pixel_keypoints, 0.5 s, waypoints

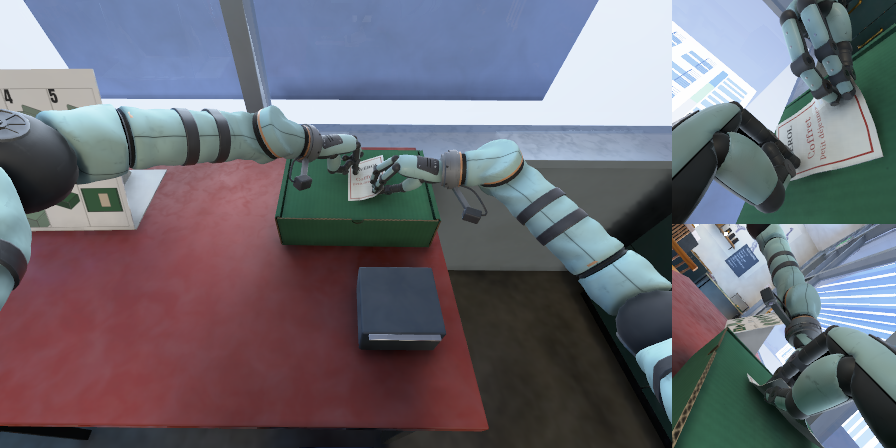R 77 -66 556, -66 36 66, -74 -48 -47, 0, tips 12 33 103, 17 40 104, 4 42 104. L 36 -108 609, 33 45 83, -81 58 1, 0, tips 18 -37 68, 14 -41 105, 5 -37 62. Base. Head 0 39. Camera 1296, 0 -63 -77

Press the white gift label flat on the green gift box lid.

R596397502544450502537441502t503514494i500490495m500496498 L497354487513423489521413489t501499500i500500500m500501500 B500500500 E500500
